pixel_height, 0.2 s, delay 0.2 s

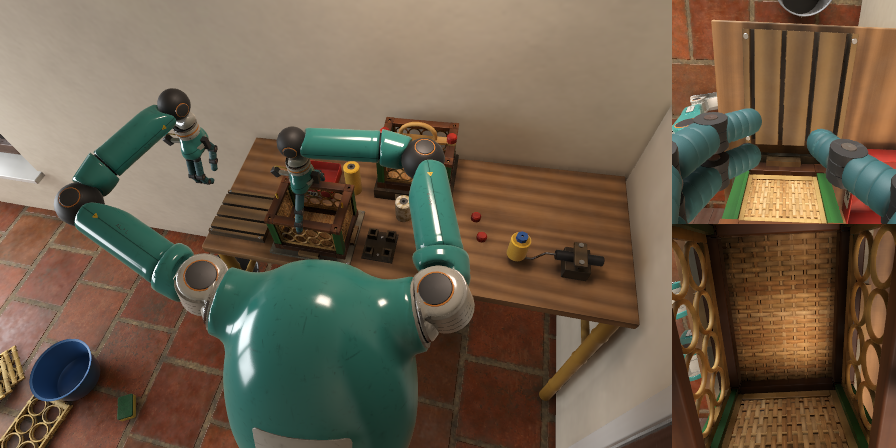R -196 966 760, 0 100 1, 26 0 97, 126, tips 0 -90 136, 12 89 137, -12 88 137. L -456 878 825, 0 100 0, 27 0 96, 27, tips 0 23 145, 12 -21 147, -12 -21 146. Base. Camera 1106, -10 81 58, 99 13 0

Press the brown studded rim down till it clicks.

R308199156t500494495i500507496m500507496 L209171229500500500499t500500500i500499500m500500500 B500500500
